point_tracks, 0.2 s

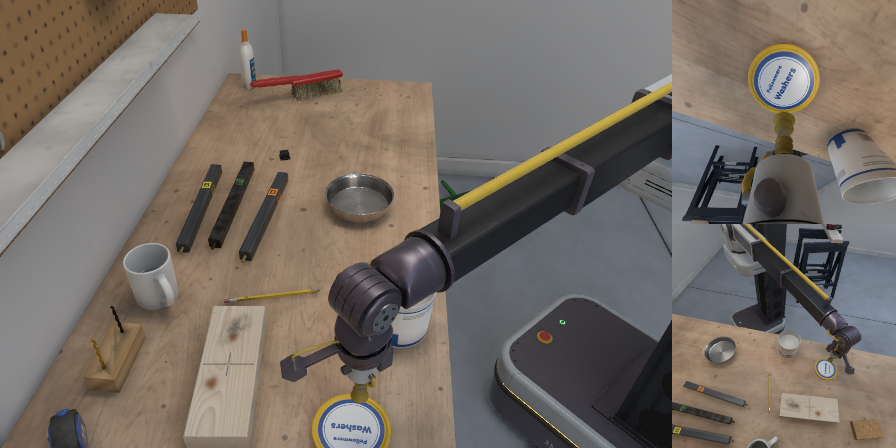R 32 235 752, -1 77 64, -56 -53 64, 40. Camera 746, 0 -77 -64
0: (361.8, 338.7, 0.675)
1: (371.8, 410.8, 0.733)
2: (346.0, 379.0, 0.771)

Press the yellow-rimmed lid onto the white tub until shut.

0: (357.9, 349.2, 0.687)
1: (368.1, 419.3, 0.744)
2: (342.9, 387.5, 0.782)
